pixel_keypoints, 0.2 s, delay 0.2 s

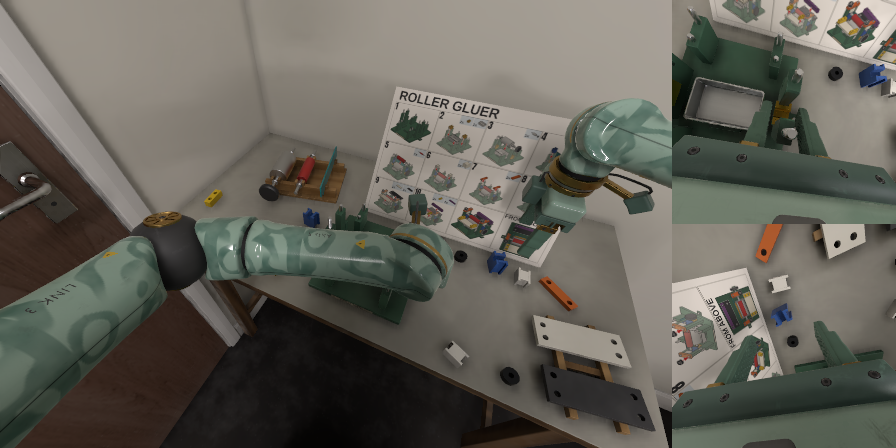R 356 18 522, 0 66 75, -43 68 -60, 73. L 144 67 531, 26 10 96, 91 32 -28, 31. Base. Head 0 49. Camera 535, 0 -66 -75

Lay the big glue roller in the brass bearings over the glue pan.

R728440500 L579504379594519405563509408 B500500500
